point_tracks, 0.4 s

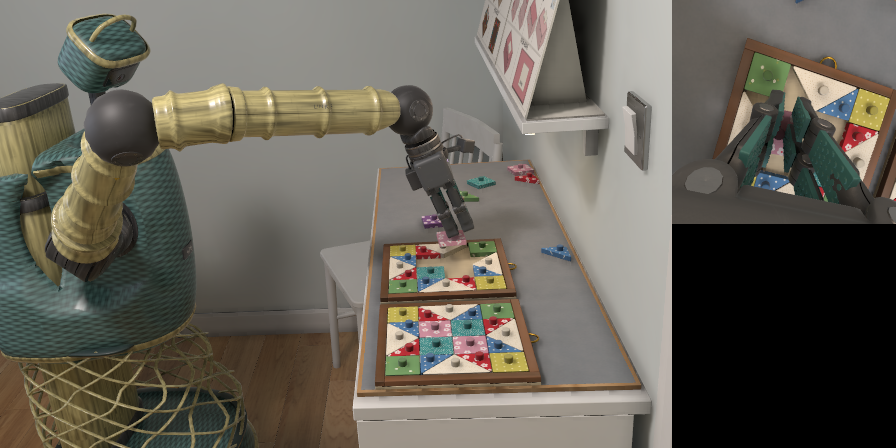R 223 -3 1412, 43 85 32, -6 38 -92, 11. Base. Camera 629, -9 -92 -37
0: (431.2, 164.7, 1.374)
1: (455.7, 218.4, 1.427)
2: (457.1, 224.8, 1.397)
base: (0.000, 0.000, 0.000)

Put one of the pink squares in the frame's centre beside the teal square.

0: (438.7, 182.2, 1.318)
1: (464.5, 239.5, 1.362)
2: (464.7, 244.0, 1.344)
